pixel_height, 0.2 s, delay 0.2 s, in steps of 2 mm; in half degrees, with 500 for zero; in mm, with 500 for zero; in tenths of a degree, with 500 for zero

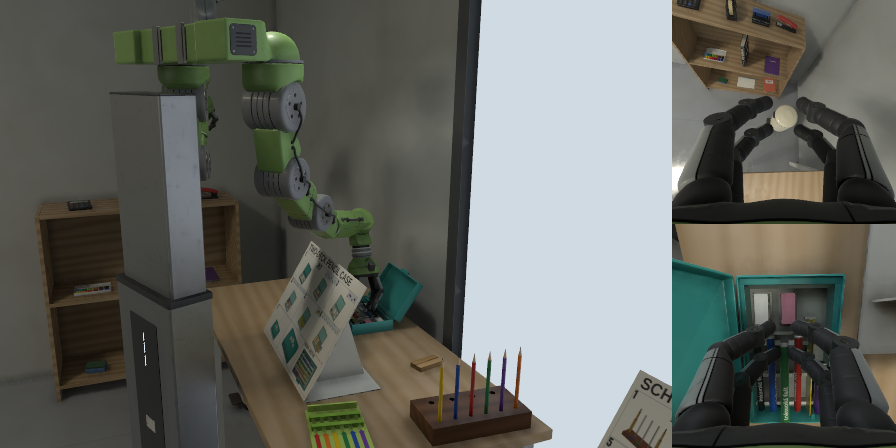R 92 674 1693, 9 96 -26, -94 0 -33, 16, tips 19 -16 147, 18 16 147, -18 11 148, -18 -11 148. L -481 168 2155, -11 67 73, 90 -25 36, 25, tips 18 21 147, 18 -20 147, -18 -20 147, -18 20 147. Base. Camera 1489, 0 24 97, 100 0 0

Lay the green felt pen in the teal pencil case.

R366309402493500498499t500500500i500500500m500492497r500508497 L201124661500500500501t500500500i500500500m500500500r500500500 B500500500
